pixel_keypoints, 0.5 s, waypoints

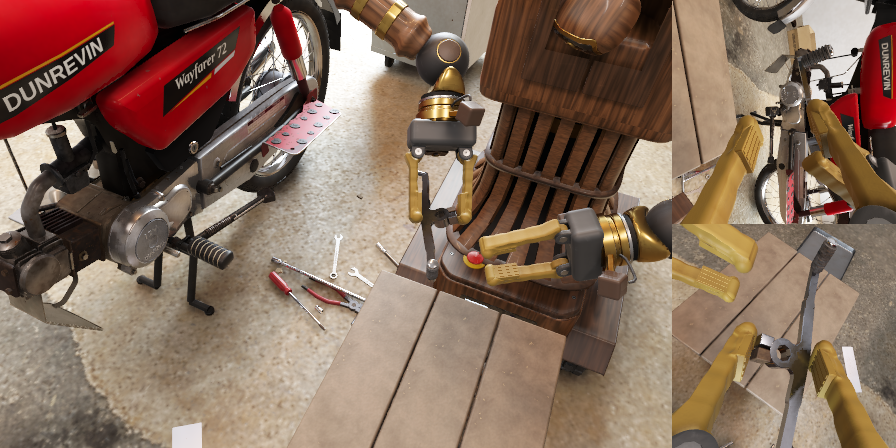R 139 -16 729, -3 100 -7, -100 -3 1, 47. L 202 46 685, -95 19 24, -31 -67 -68, 40. Camera 1064, 1 -69 -72

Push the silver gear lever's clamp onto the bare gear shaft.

R603349500624481500580480500 L695516495594533507602566491
